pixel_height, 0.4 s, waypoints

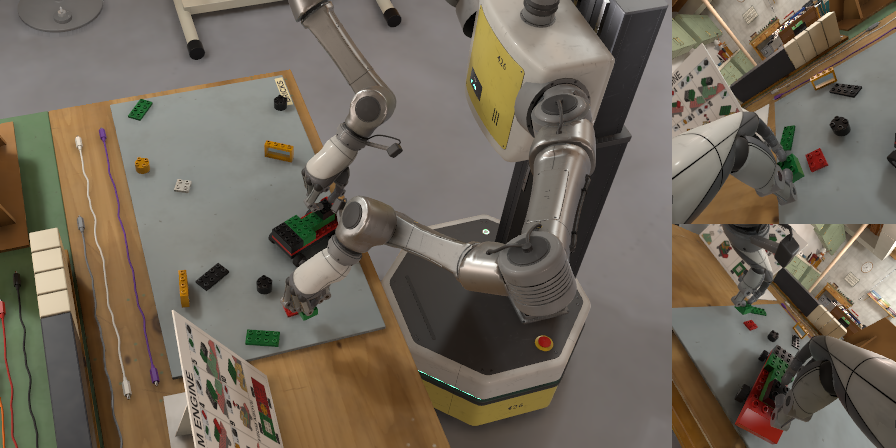R 33 1425 1265, -5 100 2, -79 -3 -61, 7, tips 17 34 122, 19 66 123, 7 48 68, -12 47 60. L 3 1453 1032, 0 100 0, 86 0 52, 6, tips 17 -35 122, 18 -66 124, 7 -49 68, -11 -47 60. Base. Camera 1518, 3 76 65, 100 -4 0

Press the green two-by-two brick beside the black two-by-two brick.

R308186123499498499505t500498500i499503500m500500508r501497509 L308261095500564500494t502494498i501506498m500501501r500501501 B500500500
